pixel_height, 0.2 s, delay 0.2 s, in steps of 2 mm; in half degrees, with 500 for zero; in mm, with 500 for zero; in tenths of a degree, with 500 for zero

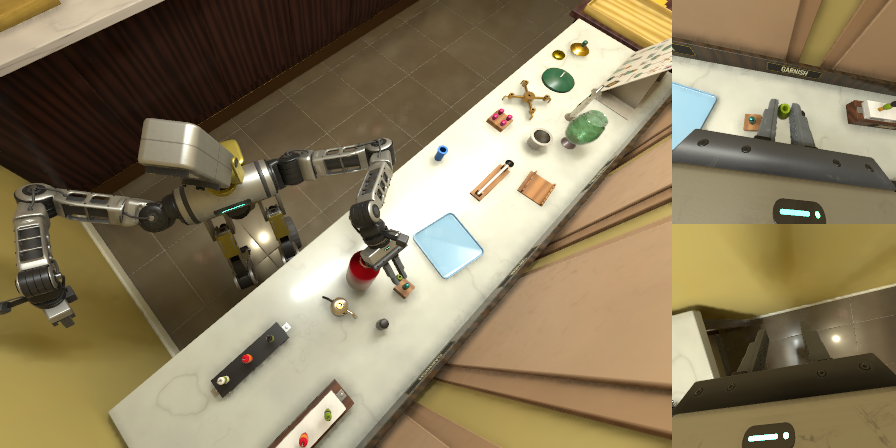R -726 935 95, -30 91 -27, -67 0 74, 45. L 199 832 188, 50 62 -61, -78 0 -63, 17. Base. Camera 1905, 3 92 38, 100 -4 0

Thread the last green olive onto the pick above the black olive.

R063315485 L361288541500505501498 B500500500
